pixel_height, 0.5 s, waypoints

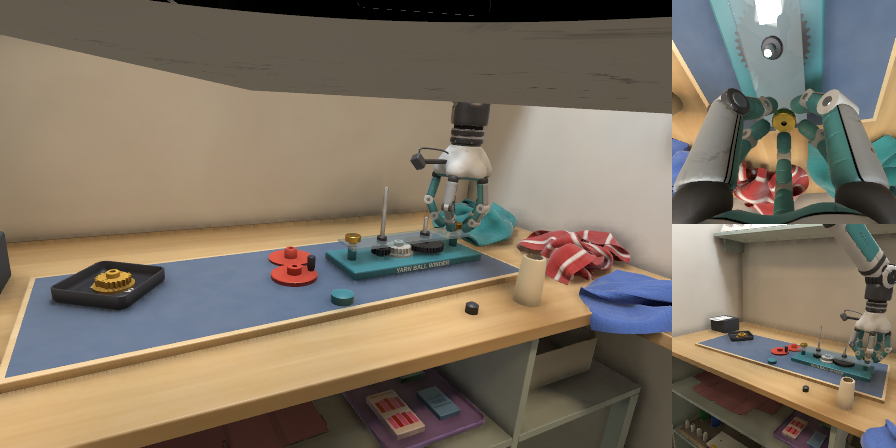R 245 211 800, 0 100 0, 57 0 82, 34, tips 0 -25 146, 24 -8 146, 15 20 147, -15 20 146, -24 -8 147. Camera 289, 1 27 96, 100 -5 0

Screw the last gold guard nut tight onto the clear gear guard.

R455221079500378500500t500500500i500500500m500500500r500500500l500500499
